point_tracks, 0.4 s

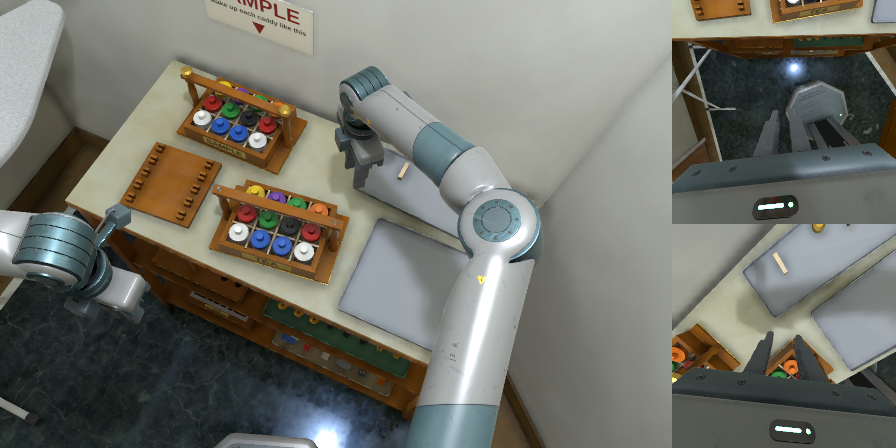R 40 -106 1121, -4 43 90, 33 86 -39, 39. L -330 140 851, -3 43 90, 96 28 -10, 17. Base. Camera 1087, 3 -43 -90
0: (358.2, 139.6, 1.012)
1: (349.1, 160.8, 1.132)
2: (358.8, 183.9, 1.109)
10: (99.8, 286.9, 0.743)
11: (137.9, 314.5, 0.849)
12: (116.5, 307.7, 0.853)
base: (0.000, 0.000, 0.000)

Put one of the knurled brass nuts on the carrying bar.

0: (413.0, 139.7, 1.049)
1: (394.9, 161.9, 1.167)
2: (412.5, 181.0, 1.147)
10: (100.0, 287.0, 0.742)
11: (138.0, 314.7, 0.849)
12: (116.5, 307.8, 0.853)
